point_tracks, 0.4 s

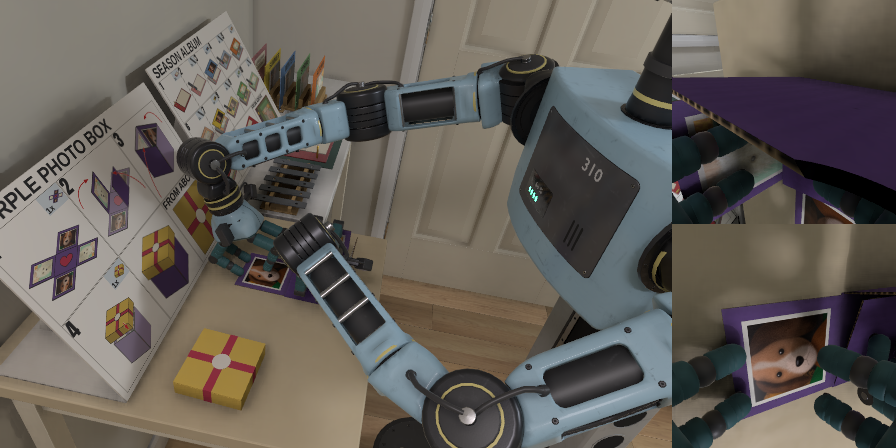R -134 77 877, 32 80 51, 92 -14 -36, 41, tips 19 -30 114, 19 27 112, -19 28 112, -19 -30 114. L -24 65 884, 7 17 98, -23 96 -15, 38, tips 19 27 112, 19 -27 112, -19 -27 112, -19 27 112. Base. Camera 623, 10 -79 -61
0: (230.6, 212.0, 0.815)
1: (244.7, 268.4, 0.888)
2: (274.6, 264.7, 0.866)
3: (0.019, -0.030, 0.114)
4: (0.019, 0.027, 0.112)
5: (-0.019, 0.028, 0.112)
6: (-0.019, -0.030, 0.114)
10: (313.5, 252.3, 0.766)
11: (317.6, 275.4, 0.880)
12: (325.0, 243.7, 0.888)
13: (0.019, 0.027, 0.112)
14: (0.019, -0.027, 0.112)
15: (-0.019, -0.027, 0.112)
16: (-0.019, 0.027, 0.112)
base: (0.000, 0.000, 0.000)

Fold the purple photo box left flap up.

0: (234.1, 211.4, 0.814)
1: (237.4, 266.2, 0.889)
2: (265.9, 267.2, 0.875)
3: (0.019, -0.027, 0.112)
4: (0.019, 0.022, 0.109)
5: (-0.019, 0.023, 0.110)
6: (-0.019, -0.024, 0.112)
10: (314.5, 255.0, 0.774)
11: (318.2, 277.4, 0.888)
12: (325.6, 246.1, 0.896)
15: (-0.019, -0.028, 0.112)
16: (-0.019, 0.028, 0.112)
